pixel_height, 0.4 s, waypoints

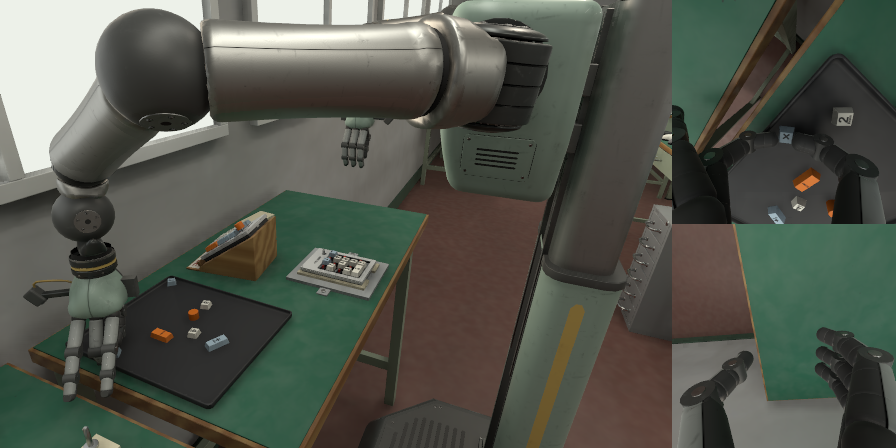R 75 306 1148, 1 100 0, -38 0 -92, 72, tips 0 -45 145, 23 44 147, 0 44 147, -23 44 147. L -347 468 508, 2 100 -9, -19 9 98, 13, tips 0 17 129, 23 -103 129, 0 -14 131, -23 -102 129. Base. Camera 479, 1 41 91, 100 -3 0

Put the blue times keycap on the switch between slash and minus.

R358156172t500500500i500500500m500500499r500501501 L112352010500500500487t500498500i500500500m500505498r500501501 B500500500
